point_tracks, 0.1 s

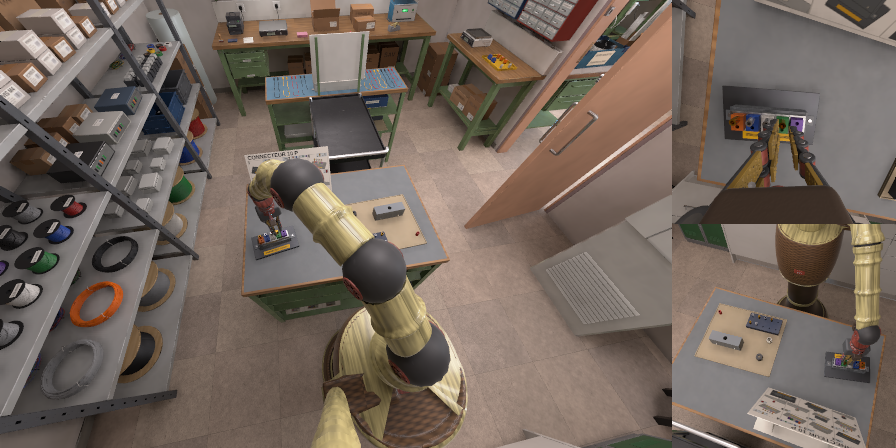R -281 24 1059, 0 53 85, 89 -39 24, 15. Base. Camera 1027, 1 -53 -85
0: (269.2, 213.6, 0.958)
1: (272.1, 229.5, 1.055)
2: (279.2, 226.6, 1.063)
base: (0.000, 0.000, 0.000)

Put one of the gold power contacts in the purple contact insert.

0: (275.6, 213.1, 0.949)
1: (277.3, 229.4, 1.045)
2: (285.5, 226.0, 1.055)
